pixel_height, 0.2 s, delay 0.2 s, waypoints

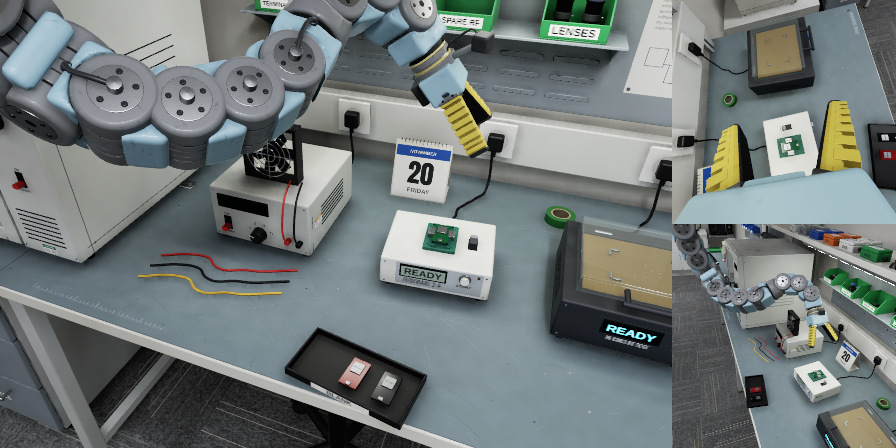R 230 366 746, 61 77 -17, -27 0 -96, 92. Base. Camera 672, 0 58 81, 100 0 0

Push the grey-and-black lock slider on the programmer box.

R480144291500499500500 B500500500
